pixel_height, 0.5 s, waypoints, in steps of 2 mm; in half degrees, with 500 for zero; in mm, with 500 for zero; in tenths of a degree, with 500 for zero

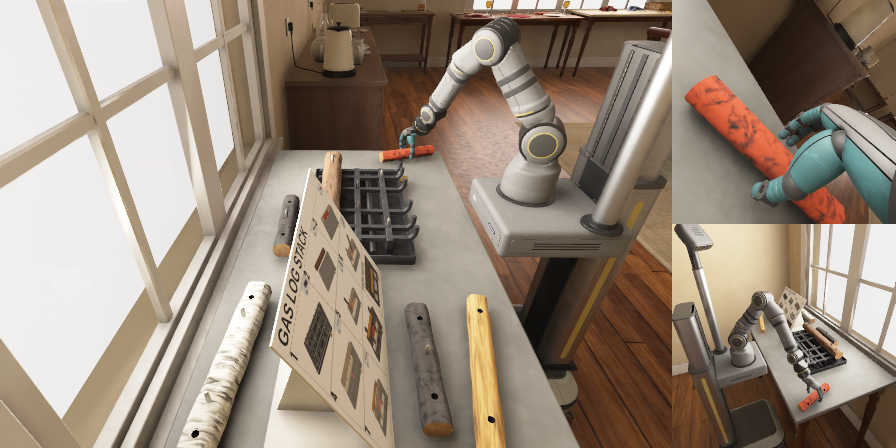R 253 566 1306, -2 100 6, -32 -7 95, 56, tips 13 4 104, 17 73 105, 4 73 105. Base. Camera 1373, 0 56 83, 100 1 0

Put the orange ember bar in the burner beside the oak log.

R406151402477500493499t500501500i500500500m500499500 B500500500
